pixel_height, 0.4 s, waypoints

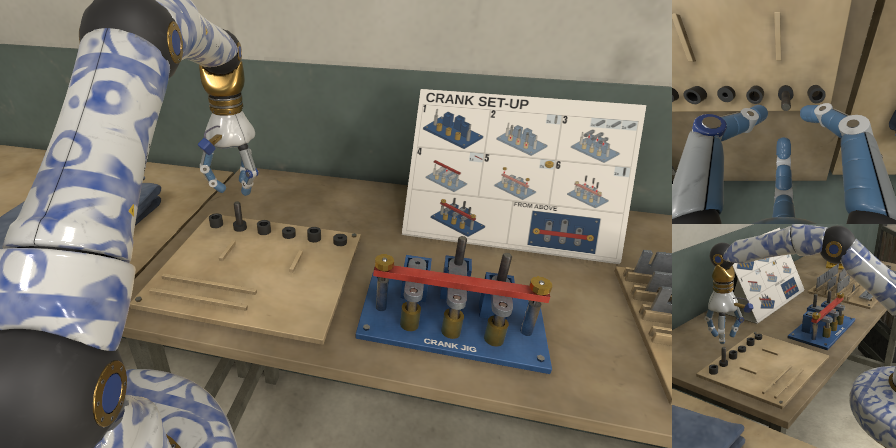R -197 433 815, 0 100 -1, -71 1 70, 42, tips 0 -29 147, 25 15 147, -25 14 146. Base. Camera 537, 0 54 84, 100 0 0

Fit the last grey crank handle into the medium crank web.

R236189089501500500501t500500500i500500500m500500500 B500500500
